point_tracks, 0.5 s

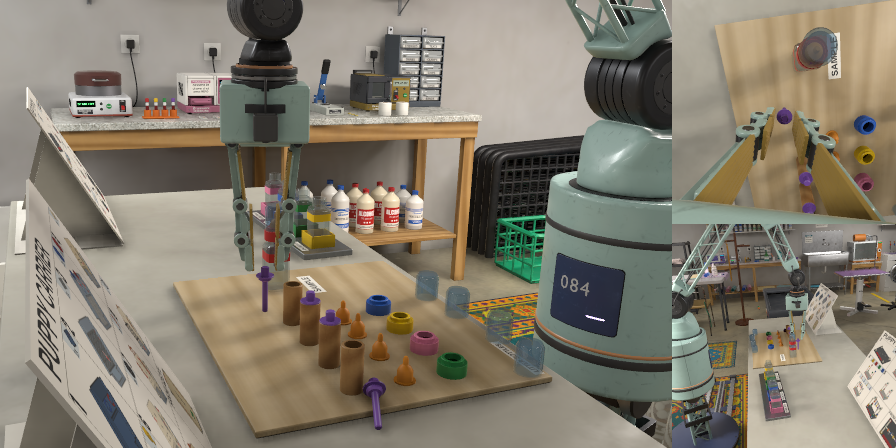R -103 40 1043, -3 96 27, 99 -1 13, 30. Base. Camera 418, 3 -96 -26
0: (263.4, 168.9, 1.011)
1: (246.1, 251.0, 1.040)
2: (280.8, 250.5, 1.046)
base: (0.000, 0.000, 0.000)

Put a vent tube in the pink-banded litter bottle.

0: (264.2, 174.5, 1.014)
1: (246.5, 256.3, 1.042)
2: (281.1, 255.9, 1.049)
